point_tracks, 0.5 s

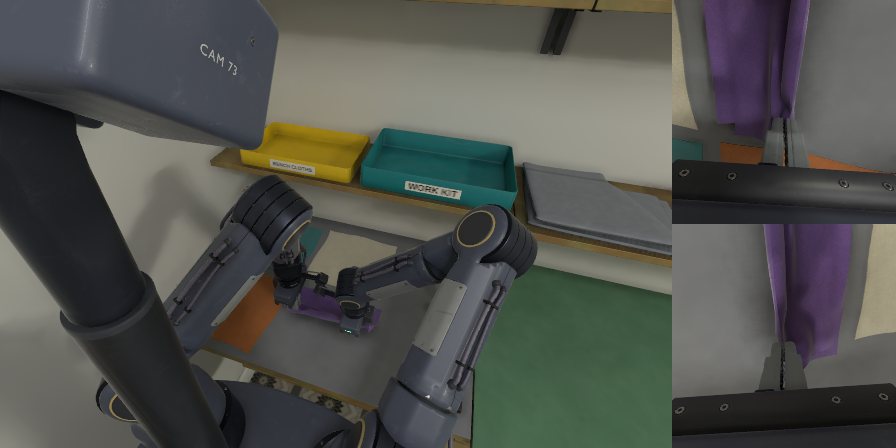R 55 260 915, 9 56 82, 31 -80 51, 2. L -112 223 969, 3 70 71, -33 68 -66, 2. Base. Camera 819, 1 -78 -62
0: (353.8, 305.4, 0.816)
1: (354.9, 326.3, 0.909)
2: (357.2, 318.3, 0.920)
10: (289.2, 277.7, 0.883)
11: (293.1, 306.6, 0.961)
12: (296.3, 299.9, 0.976)
base: (0.000, 0.000, 0.000)

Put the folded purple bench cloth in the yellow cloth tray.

0: (353.8, 296.1, 0.790)
1: (358.0, 309.0, 0.895)
2: (360.0, 301.4, 0.902)
10: (283.2, 279.4, 0.848)
11: (292.8, 298.5, 0.947)
12: (295.9, 290.3, 0.957)
